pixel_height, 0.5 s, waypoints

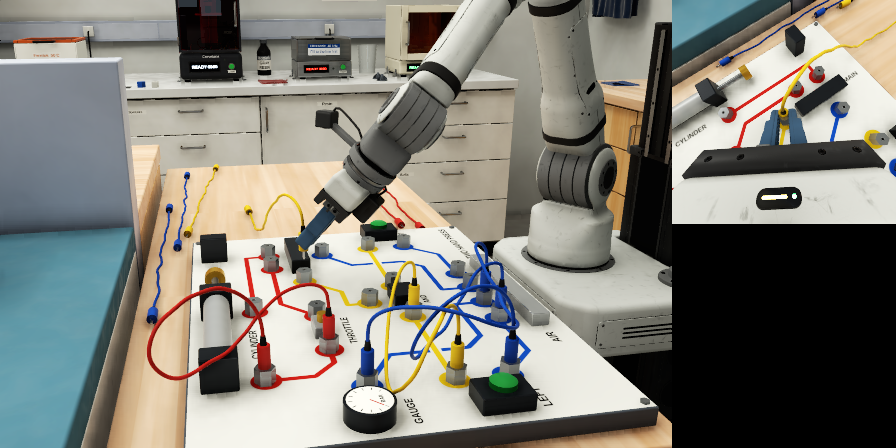R -39 311 893, -60 77 21, 34 1 94, 12. Base. Camera 402, 0 31 95, 100 0 0

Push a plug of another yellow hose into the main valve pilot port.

R308239086500500500489 B500500500
